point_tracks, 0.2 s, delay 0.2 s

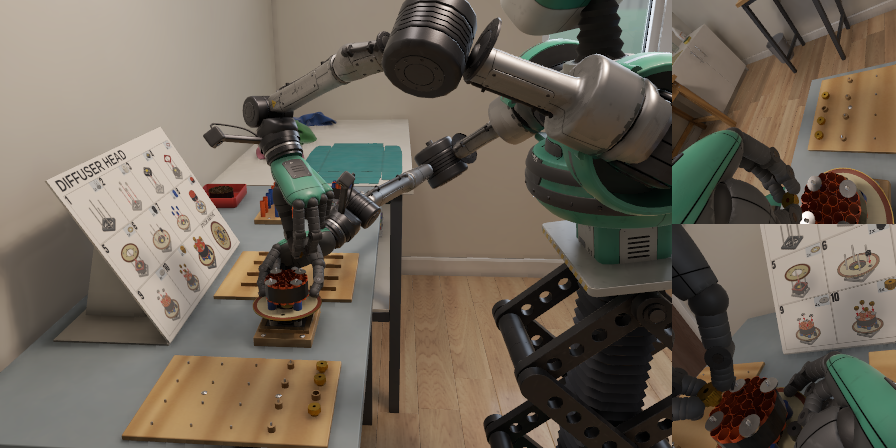R -77 108 937, -7 77 -64, -100 -2 9, 46, tips 18 5 124, 15 89 125, 6 44 74, -10 40 66, -21 39 59. L -59 35 893, 2 94 33, -54 -27 80, 7, tips 16 -36 124, 24 -58 125, 6 -59 125, -10 -43 56, -22 -41 51. Base. Camera 1296, -2 -94 -34
0: (296.3, 231.8, 1.014)
1: (307.9, 290.0, 0.934)
2: (267.5, 288.6, 0.940)
3: (0.018, 0.005, 0.124)
4: (0.015, 0.089, 0.125)
5: (0.006, 0.044, 0.074)
6: (-0.010, 0.040, 0.066)
7: (-0.021, 0.039, 0.059)
10: (292.9, 170.2, 0.853)
11: (292.4, 243.1, 0.904)
12: (300.9, 248.3, 0.882)
13: (0.016, -0.036, 0.124)
14: (0.024, -0.058, 0.125)
15: (0.006, -0.059, 0.125)
16: (-0.010, -0.043, 0.056)
17: (-0.022, -0.041, 0.051)
base: (0.000, 0.000, 0.000)

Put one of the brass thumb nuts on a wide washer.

0: (296.1, 233.8, 1.015)
1: (307.5, 292.2, 0.936)
2: (268.2, 291.1, 0.942)
3: (0.017, 0.006, 0.124)
4: (0.013, 0.087, 0.125)
10: (292.5, 173.1, 0.864)
11: (292.7, 245.6, 0.912)
12: (299.5, 249.3, 0.897)
13: (0.016, -0.047, 0.120)
14: (0.023, -0.053, 0.123)
15: (0.006, -0.052, 0.122)
